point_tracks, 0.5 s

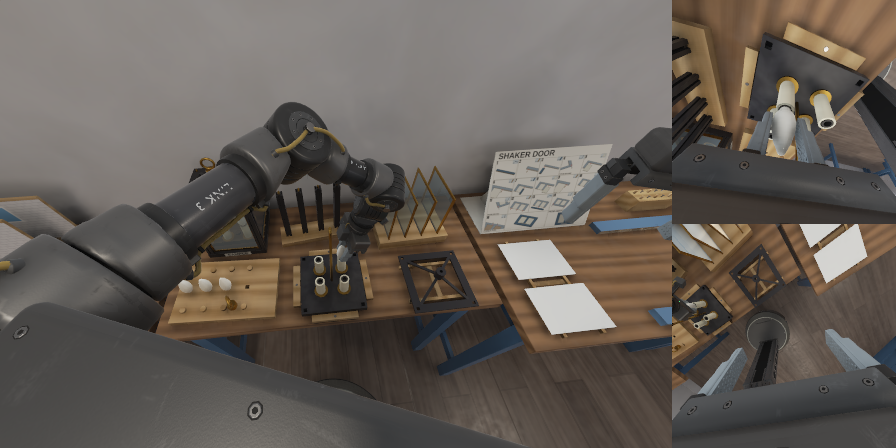R 392 -4 343, 0 62 79, 97 19 -15, 110. L 20 85 751, -32 65 69, 23 76 -60, 31. Base. Head 14 52. Camera 774, 0 -62 -79
0: (729.5, 144.0, 0.248)
1: (568.1, 210.9, 0.353)
2: (676.6, 229.1, 0.333)
10: (356.8, 225.9, 0.668)
11: (343.7, 258.7, 0.736)
12: (339.5, 244.4, 0.767)
base: (0.000, 0.000, 0.000)
head: (0.249, 0.907)

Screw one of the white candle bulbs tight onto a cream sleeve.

0: (727.6, 143.4, 0.249)
1: (566.9, 210.4, 0.353)
2: (675.4, 228.6, 0.333)
10: (356.0, 235.1, 0.650)
11: (337.7, 257.1, 0.739)
12: (345.3, 246.0, 0.764)
